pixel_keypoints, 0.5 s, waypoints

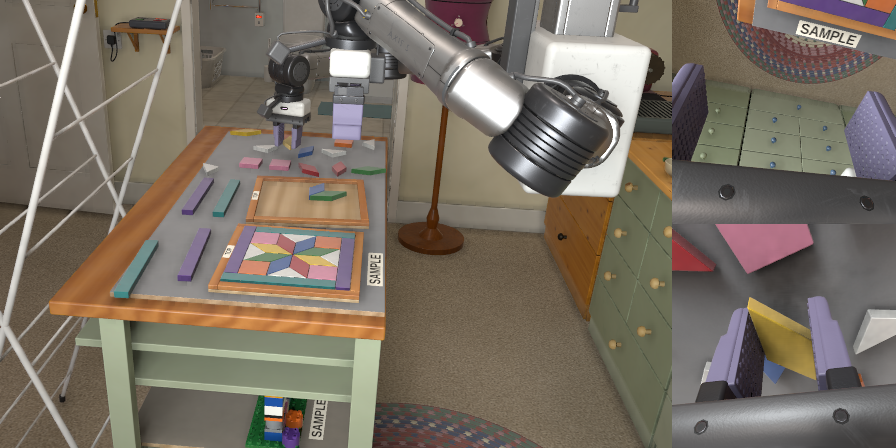R -116 -201 1648, -5 91 41, -95 -17 27, 32. L 16 -147 968, -4 91 41, 2 -41 91, 94. Base. Camera 1419, 5 -91 -41

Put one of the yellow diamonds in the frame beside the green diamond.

R477327397485406408465408391 L514215500
